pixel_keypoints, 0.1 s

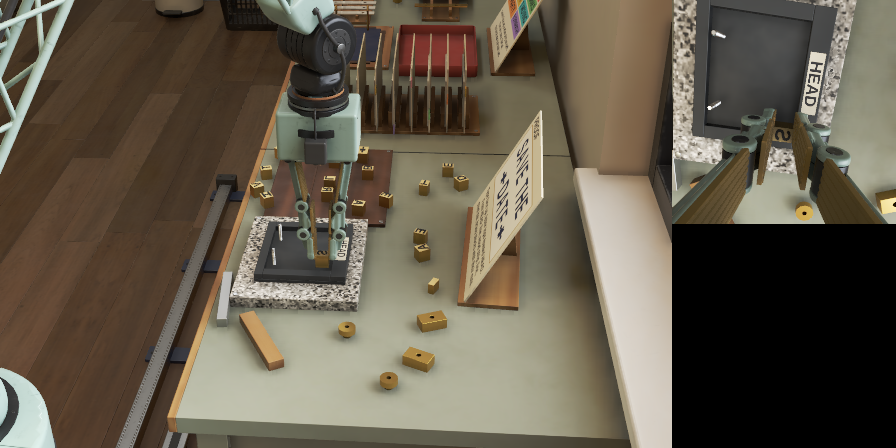R -21 29 1616, 2 86 51, 100 3 -9, 20. Base. Camera 923, -2 -86 -51

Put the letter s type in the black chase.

R485433502476532502496533503 B500500500
